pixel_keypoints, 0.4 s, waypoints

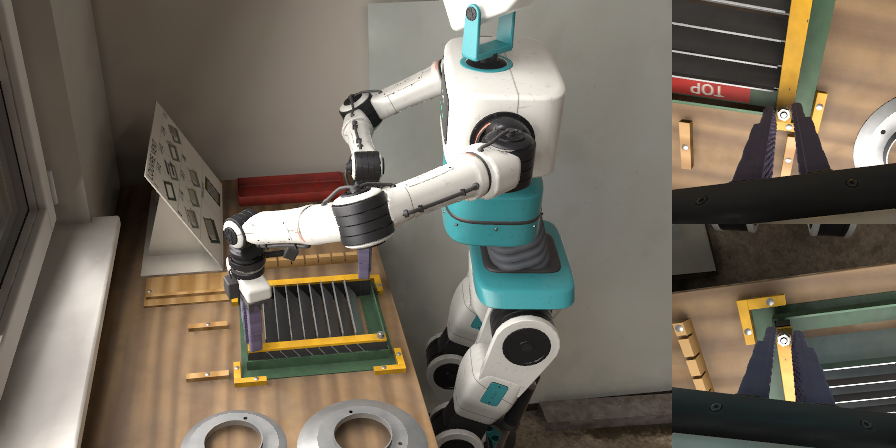R 64 101 1887, 0 85 52, -15 52 -84, 19. L -163 230 1678, 1 85 52, 41 47 -78, 19. Base. Camera 1135, -1 -85 -52

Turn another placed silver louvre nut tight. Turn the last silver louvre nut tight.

R528497500521560497533571502 L413598500427673507408670493 B500500500
